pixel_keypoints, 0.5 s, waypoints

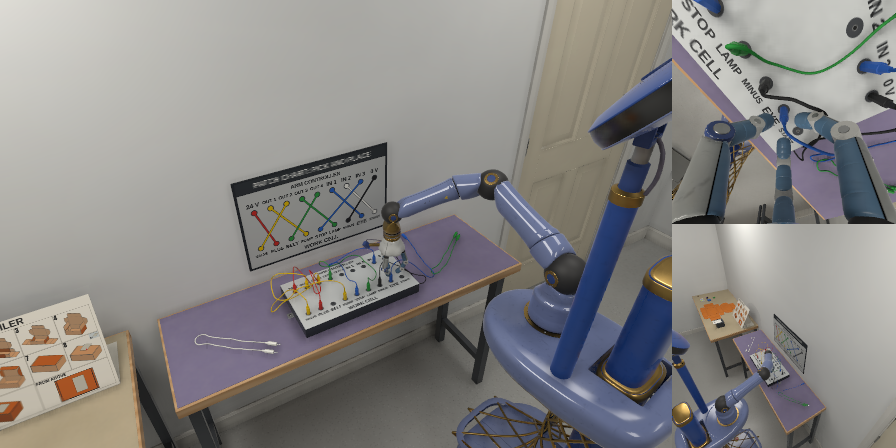R 203 167 1596, 6 82 57, 57 -50 66, 28, tips 0 -22 146, 20 11 147, -19 11 147. Base. Camera 1157, -6 -82 -57

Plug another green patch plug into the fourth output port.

R554498468552543472557535468t500500500i500501500m500500500 B500500500
